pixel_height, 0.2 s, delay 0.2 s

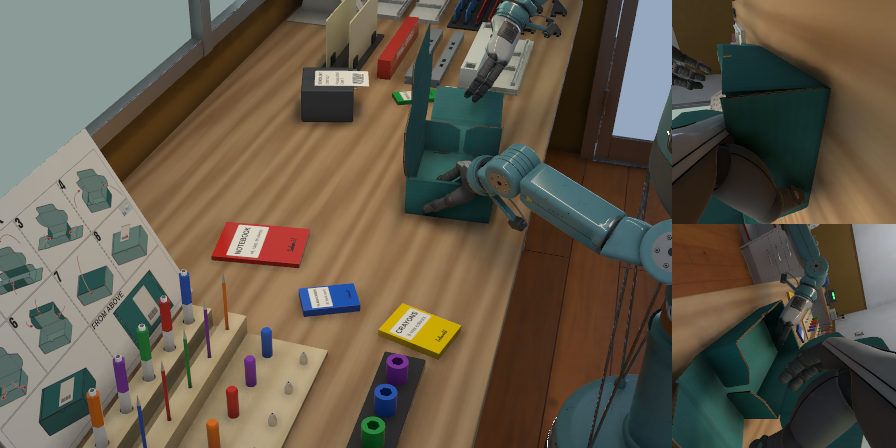R 281 750 1630, -47 88 2, -21 -9 -97, 68, tips 15 5 124, 21 86 125, 4 89 125. L 176 855 1370, -72 67 16, -21 1 -98, 4, tips 15 -32 124, 20 -51 125, 5 -52 125. Base. Camera 879, 0 55 84, 100 -1 0

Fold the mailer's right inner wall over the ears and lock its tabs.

R468072115479498496481t500510500i500491500m500490500 L429208013500501504496t502481493i500512494m500507497 B500500500
